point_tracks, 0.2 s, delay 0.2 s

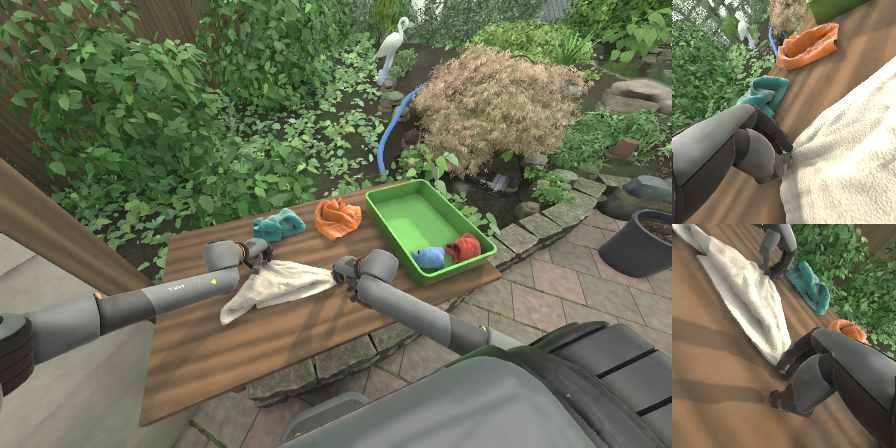R 28 192 725, 1 70 72, -67 -53 53, 30, tips 17 23 123, 26 70 125, 6 70 125, -15 70 121. L -248 132 782, 1 65 76, -28 73 -62, 0, tips 17 -43 120, 25 -59 124, 6 -59 123, -13 -56 121. Base. Camera 681, 0 -68 -73
0: (344.1, 260.9, 0.639)
1: (348.9, 287.5, 0.712)
2: (338.3, 277.1, 0.739)
3: (0.017, 0.023, 0.123)
4: (0.026, 0.070, 0.125)
5: (0.006, 0.070, 0.125)
6: (-0.015, 0.070, 0.121)
10: (254.1, 240.6, 0.690)
11: (262.6, 263.2, 0.776)
12: (265.3, 258.4, 0.788)
13: (0.017, -0.043, 0.120)
14: (0.025, -0.059, 0.124)
15: (0.006, -0.059, 0.123)
16: (-0.013, -0.056, 0.121)
base: (0.000, 0.000, 0.000)

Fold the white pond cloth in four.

0: (344.2, 261.1, 0.641)
1: (349.1, 287.7, 0.714)
2: (338.5, 277.4, 0.740)
4: (0.026, 0.069, 0.125)
5: (0.006, 0.071, 0.125)
10: (255.4, 238.9, 0.697)
11: (262.7, 263.3, 0.777)
12: (265.4, 258.7, 0.790)
13: (0.018, -0.049, 0.118)
14: (0.024, -0.051, 0.121)
15: (0.006, -0.056, 0.122)
16: (-0.013, -0.055, 0.121)
